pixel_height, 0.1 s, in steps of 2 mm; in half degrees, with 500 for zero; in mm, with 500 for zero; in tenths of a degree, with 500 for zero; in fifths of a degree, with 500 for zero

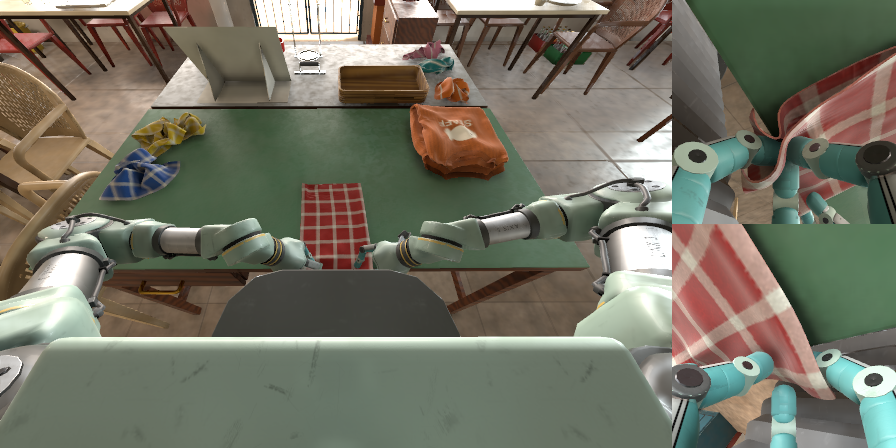R 67 574 208, -55 83 6, 36 30 -89, 18, tips 0 -17 147, 15 9 147, -15 8 147. L -64 573 223, 45 88 15, -19 -7 98, 1, tips 0 10 141, 7 -3 140, -7 -3 140. Base. Head 0 58. Camera 1388, 0 85 53, 100 0 0

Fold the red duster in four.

R360270407500500500499i500500500m500500500 L311265407500500500499t500491496i487507493m513506493 B500500500 E499499
